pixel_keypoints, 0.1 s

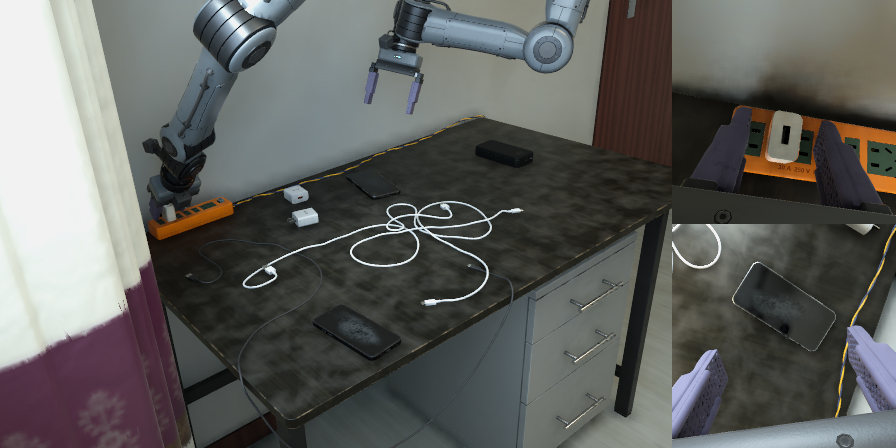R 125 -282 1509, -22 95 23, -91 -29 31, 94. L -366 -35 1397, -36 45 82, 79 -33 52, 50. Base. Camera 1380, -7 -89 -45

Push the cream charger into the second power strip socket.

R564243500 L341434500339471493326478508
